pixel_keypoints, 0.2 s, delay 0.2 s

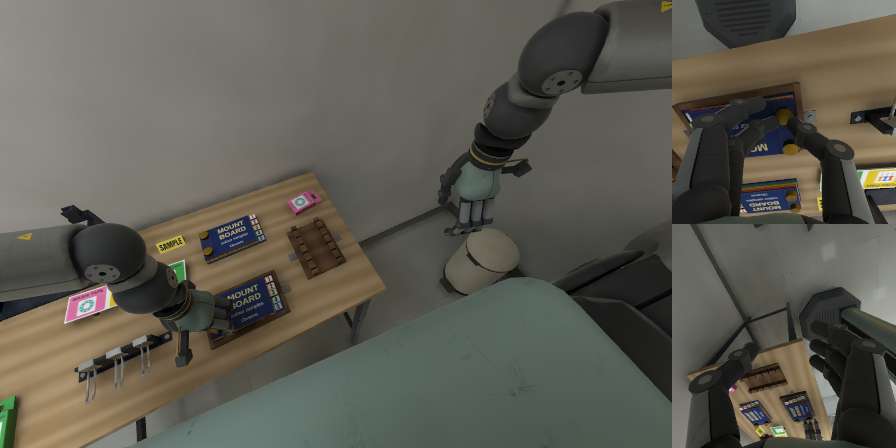R 245 -24 539, 0 57 82, 20 81 -56, 60, tips 0 -39 145, 23 38 146, 0 38 146, -23 38 146. L -278 225 566, 0 57 82, -98 18 -12, 7, tips 0 12 145, 23 -29 147, 0 -13 147, -23 -29 146. Base. Head -22 55. Camera 657, 0 -57 -82

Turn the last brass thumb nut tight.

R640419501605459504624507497t500500500i500500500m500500500r500501500 L349623502373654495378641508t500500500i500499500m500501500r500500500 B500500500
